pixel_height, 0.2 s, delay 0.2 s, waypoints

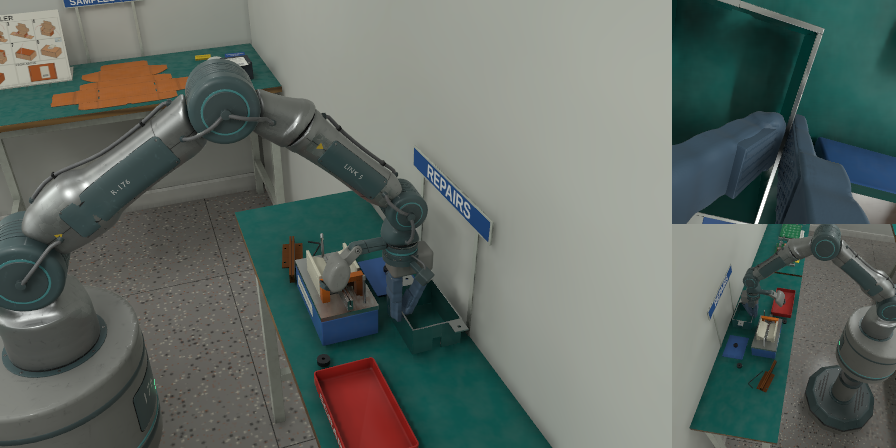R 98 836 1000, -1 100 -1, -96 -1 -29, 2. Base. Camera 898, -2 53 85, 100 3 0

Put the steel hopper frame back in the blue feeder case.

R398276147500500500498 B500500500
